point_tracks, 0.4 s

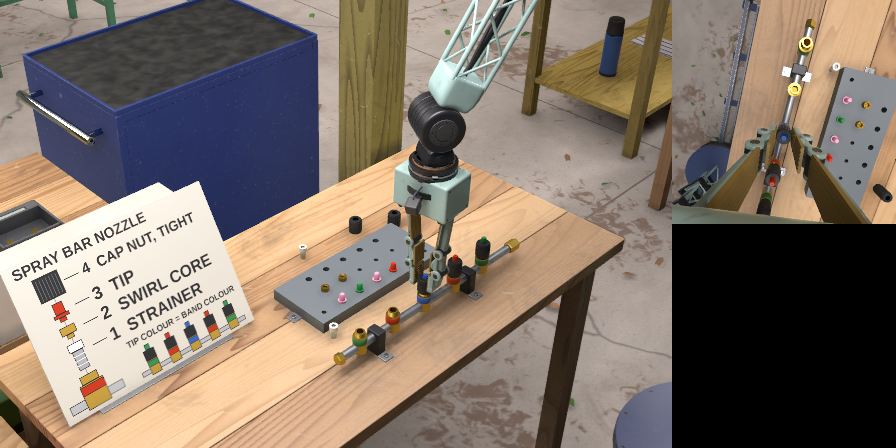R 175 99 1855, 0 82 57, -77 -37 53, 29. Base. Camera 1248, 0 -82 -57
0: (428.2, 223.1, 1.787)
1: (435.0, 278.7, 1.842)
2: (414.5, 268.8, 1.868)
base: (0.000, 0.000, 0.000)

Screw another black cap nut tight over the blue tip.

0: (428.1, 224.0, 1.788)
1: (427.5, 280.8, 1.840)
2: (421.7, 268.5, 1.872)
